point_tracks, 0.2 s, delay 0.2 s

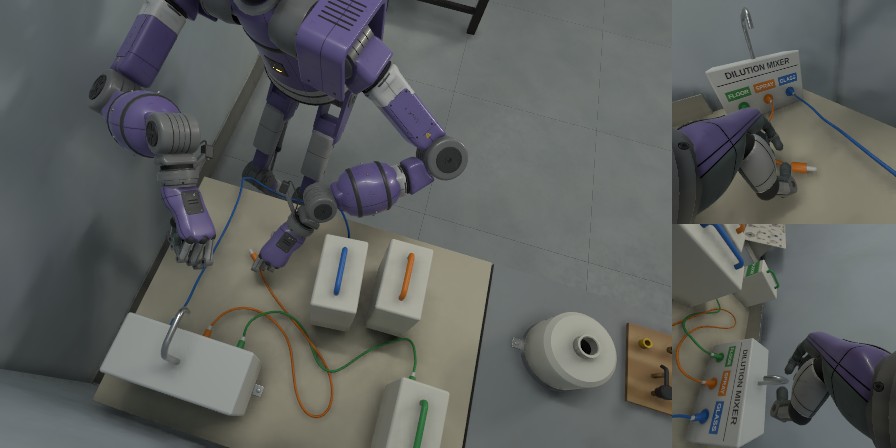R -273 63 781, -43 77 46, 69 61 -38, 12, tips 18 28 106, 18 66 107, 7 43 74, -10 40 66. L -182 79 1070, -46 29 84, 43 -75 50, 12, tips 17 -28 106, 17 -67 108, 6 -44 74, -10 -40 66. Base. Camera 1840, 5 -41 -91
0: (202.7, 205.3, 0.725)
1: (178.0, 252.6, 0.787)
2: (188.0, 264.2, 0.774)
3: (0.018, 0.028, 0.106)
4: (0.018, 0.066, 0.107)
5: (0.007, 0.043, 0.074)
6: (-0.010, 0.040, 0.066)
10: (278.0, 242.7, 0.969)
11: (264.1, 249.9, 1.078)
12: (257.3, 260.3, 1.062)
13: (0.017, -0.028, 0.106)
14: (0.017, -0.067, 0.108)
15: (0.006, -0.044, 0.074)
16: (-0.010, -0.040, 0.066)
base: (0.000, 0.000, 0.000)

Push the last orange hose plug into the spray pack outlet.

0: (202.6, 205.4, 0.726)
1: (177.9, 252.6, 0.787)
2: (188.0, 264.3, 0.775)
3: (0.018, 0.027, 0.106)
4: (0.018, 0.066, 0.108)
10: (271.3, 245.9, 1.002)
11: (257.9, 253.6, 1.109)
12: (252.2, 264.1, 1.093)
16: (-0.010, -0.040, 0.065)
